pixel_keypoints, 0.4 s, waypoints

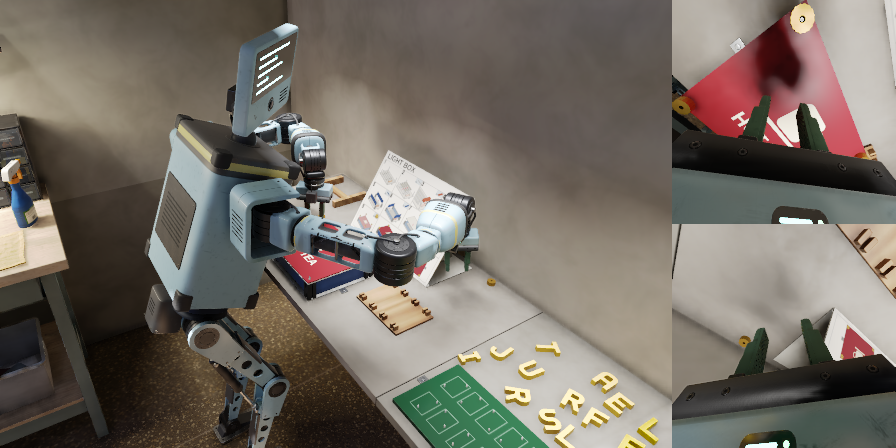R 354 124 1493, 11 82 56, -99 3 16, 43. L -70 -21 1695, -1 86 51, 97 12 -19, 34. Base. Camera 1842, 1 -86 -51

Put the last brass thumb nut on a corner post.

R635520509646571503625564517 L478441500486491500470488500 B500500500
